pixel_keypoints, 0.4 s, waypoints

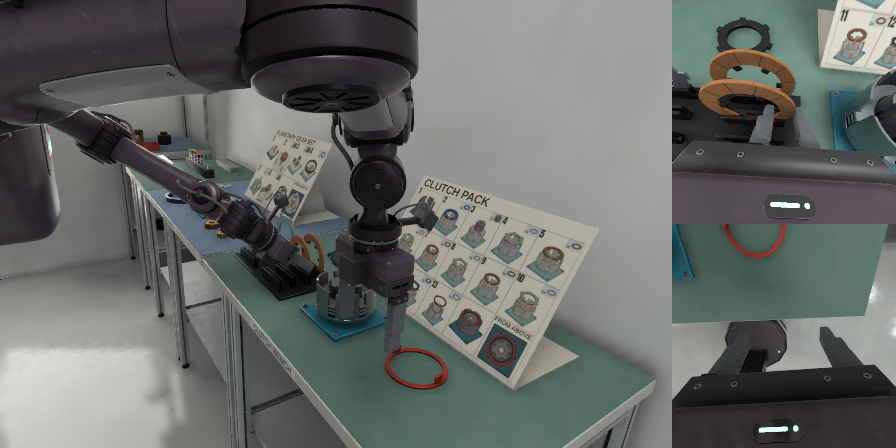R 45 140 609, -3 94 33, 58 29 -76, 88. L -75 93 1026, 62 49 61, 54 29 -79, 25. Base. Camera 495, 3 -94 -33

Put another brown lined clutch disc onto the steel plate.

R536529500 L424472465464518474462511455 B500500500
